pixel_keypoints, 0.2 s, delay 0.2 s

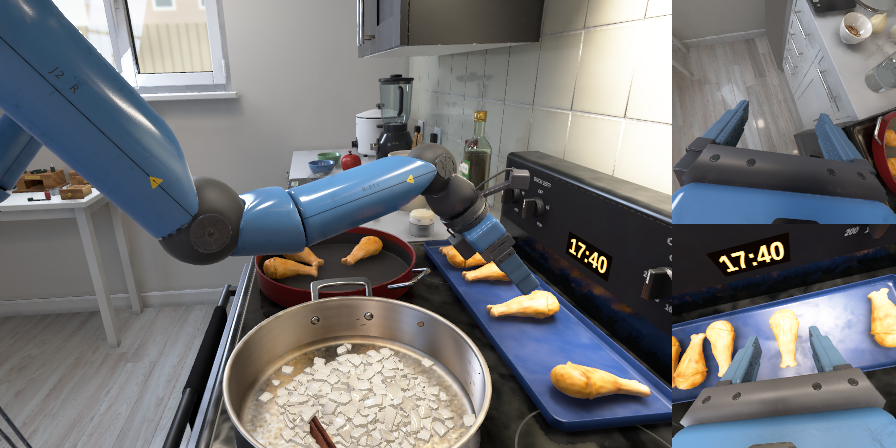R 282 76 655, 67 69 28, 5 34 -94, 67. L -453 -154 957, 27 48 83, 93 10 -36, 94. Base. Camera 388, -3 -94 -34

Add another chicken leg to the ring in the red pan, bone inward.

R652526520681582519708622521 L265345500 B500500500
